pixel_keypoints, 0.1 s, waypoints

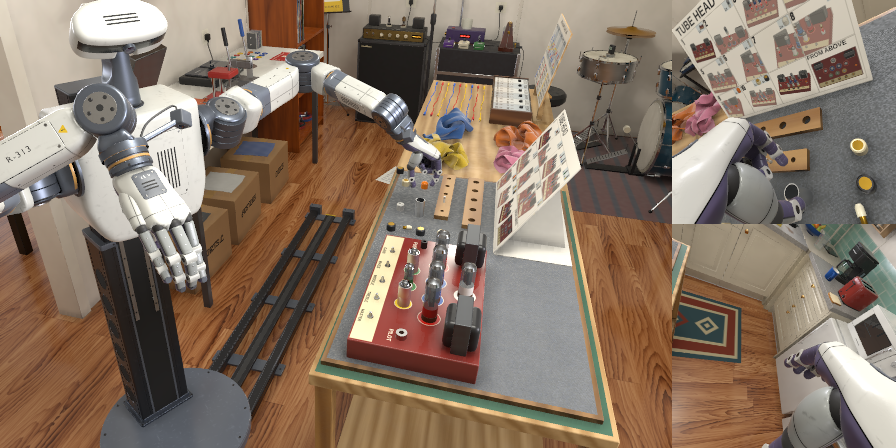R -233 51 788, -2 86 51, 70 38 -61, 96, tips 15 -12 123, 21 106 124, 4 106 125, -13 107 122, -28 104 102. L 235 -113 1467, -3 87 50, -98 8 -19, 23, tips 15 -20 125, 15 -74 125, 6 -43 74, -10 -40 66, -21 -39 60. Base. Camera 788, 2 -86 -51

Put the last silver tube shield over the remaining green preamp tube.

R328441501 L588390537576451534592449537t500500500i500500500m500500500l501500500 B500501500
